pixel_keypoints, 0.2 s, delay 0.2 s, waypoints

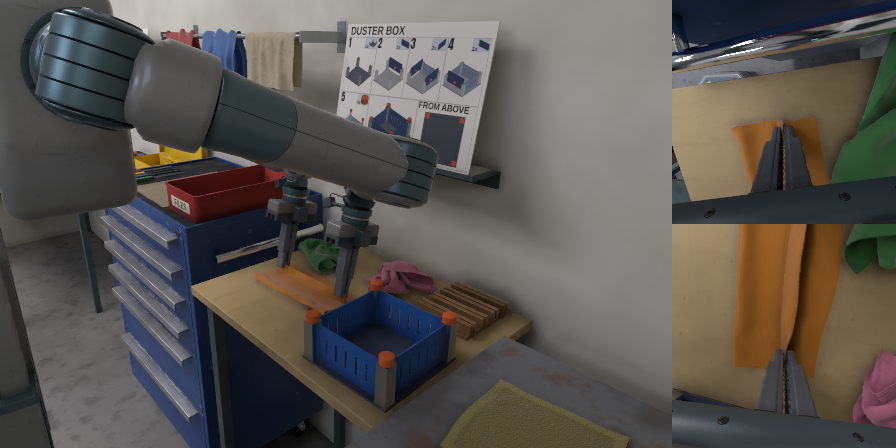R 12 157 1144, -18 96 19, 72 0 69, 4. L -138 101 1290, -18 96 19, 72 0 69, 4. Base. Camera 1428, 1 -93 -36

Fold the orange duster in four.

R516526502500600497513598507 L456489503454554507442556498 B501499500
